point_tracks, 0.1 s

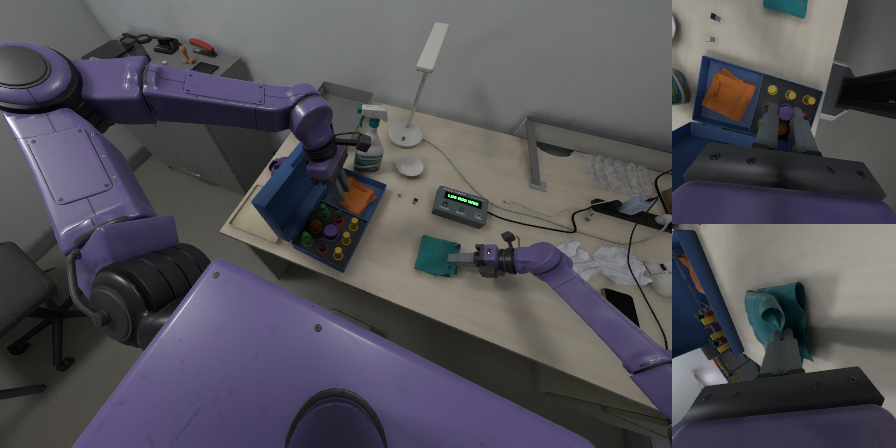R 362 110 692, -66 9 75, 65 57 50, 3. L 13 -80 558, 32 55 77, -36 82 -44, 19. Base. Head 25 62. Camera 697, 0 -47 -88
0: (499.0, 259.6, 0.602)
1: (450.8, 256.6, 0.686)
2: (453.7, 260.3, 0.698)
10: (323.1, 152.6, 0.466)
11: (337.5, 196.9, 0.549)
12: (343.1, 184.9, 0.567)
base: (0.000, 0.000, 0.000)
head: (0.435, 1.082)

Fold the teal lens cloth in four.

0: (499.3, 260.4, 0.605)
1: (451.1, 257.1, 0.688)
2: (453.6, 260.4, 0.699)
10: (323.0, 152.5, 0.466)
11: (337.4, 196.9, 0.550)
12: (343.0, 184.9, 0.567)
